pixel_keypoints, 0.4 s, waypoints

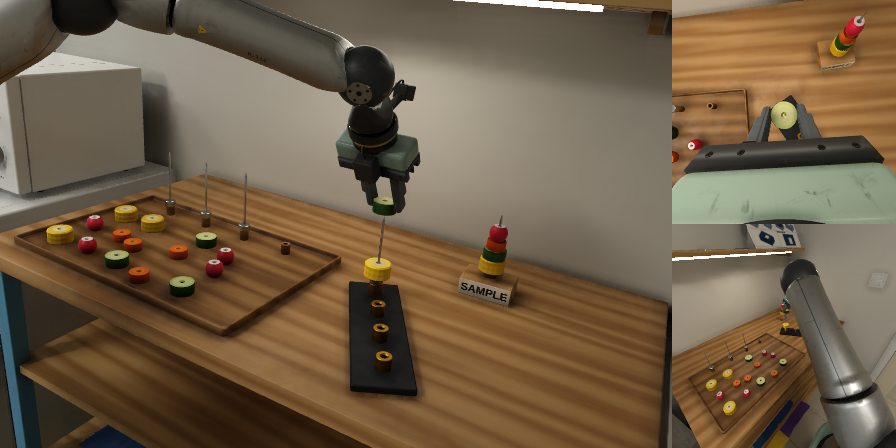R 77 -38 891, 18 67 72, 85 25 -46, 37. Base. Camera 454, 8 -93 -36

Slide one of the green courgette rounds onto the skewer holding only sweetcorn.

R536410518540492507552497525 B500500500
